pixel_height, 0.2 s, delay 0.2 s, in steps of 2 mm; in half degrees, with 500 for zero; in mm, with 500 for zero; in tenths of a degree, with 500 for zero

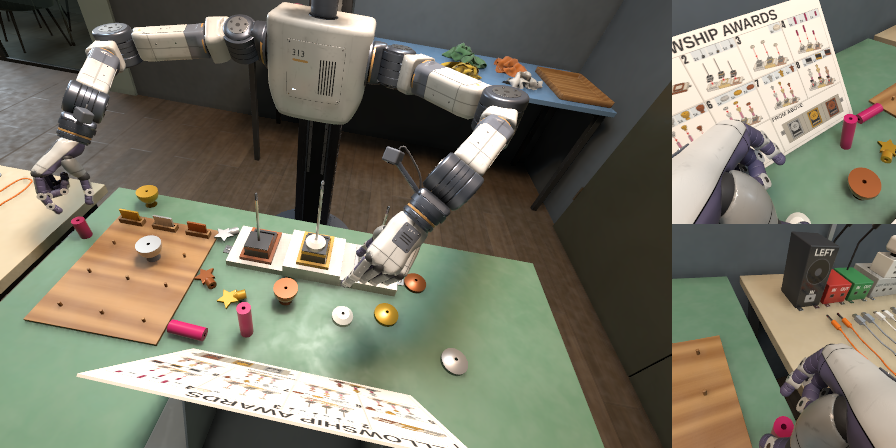R -519 533 545, 27 90 -34, -77 -1 -63, 26, tips 15 18 125, 15 75 125, 6 43 75, -10 40 66, -21 39 60. L 89 461 371, -42 89 19, 39 -1 92, 41, tips 15 -8 124, 15 -85 126, 6 -43 74, -10 -40 66, -22 -39 60. Base. Camera 1417, 8 69 72, 99 -12 0

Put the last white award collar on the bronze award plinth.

R070208432498505498499t500500500i500500500m500500500r500500501l501500500 L347299428499500500501t500500500i500500500m500500500r500500500l501500499 B500500500
